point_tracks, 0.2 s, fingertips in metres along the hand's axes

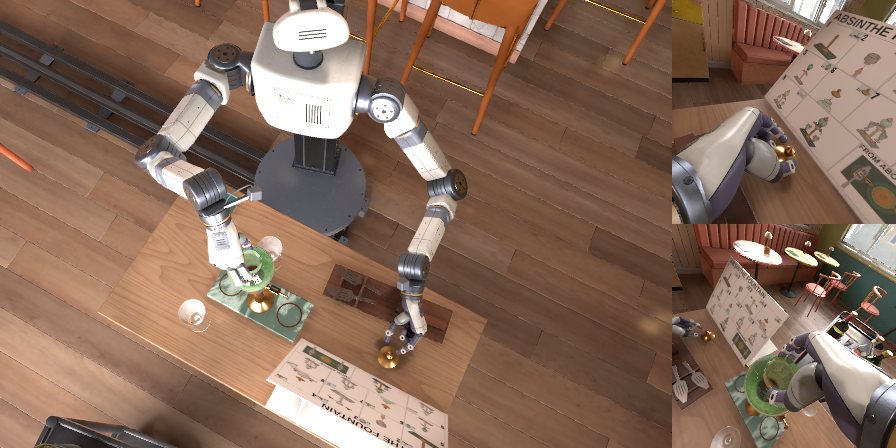R -202 88 1347, 25 34 90, 7 93 -37, 51, tips 17 14 124, 24 79 125, 7 80 124, -10 43 56, -22 41 51. L 160 329 1595, -61 74 30, -71 -67 22, 16, tips 15 -25 124, 15 -69 125, 7 -43 74, -10 -40 66, -22 -39 59. Base. Camera 2407, 5 -36 -93
0: (225.6, 245.0, 1.238)
1: (247.2, 246.8, 1.360)
2: (247.7, 275.9, 1.333)
3 thumb: (0.017, 0.014, 0.124)
4 index: (0.024, 0.079, 0.125)
5 middle: (0.007, 0.080, 0.124)
6 ring: (-0.010, 0.043, 0.056)
7 little: (-0.022, 0.041, 0.051)
10: (422.1, 313.0, 1.559)
11: (388.6, 338.5, 1.599)
12: (398.2, 348.1, 1.590)
13 thumb: (0.015, -0.025, 0.124)
14 index: (0.015, -0.069, 0.125)
15 middle: (0.007, -0.043, 0.074)
16 ring: (-0.010, -0.040, 0.066)
17 little: (-0.022, -0.039, 0.059)
base: (0.000, 0.000, 0.000)

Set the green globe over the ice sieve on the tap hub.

0: (226.3, 247.1, 1.239)
1: (247.6, 245.6, 1.363)
2: (247.9, 279.2, 1.335)
3 thumb: (0.016, 0.006, 0.124)
4 index: (0.023, 0.086, 0.125)
5 middle: (0.006, 0.087, 0.125)
6 ring: (-0.011, 0.042, 0.057)
7 little: (-0.022, 0.041, 0.052)
10: (422.1, 313.4, 1.559)
11: (388.6, 338.9, 1.598)
12: (398.2, 348.5, 1.590)
17 little: (-0.021, -0.039, 0.059)
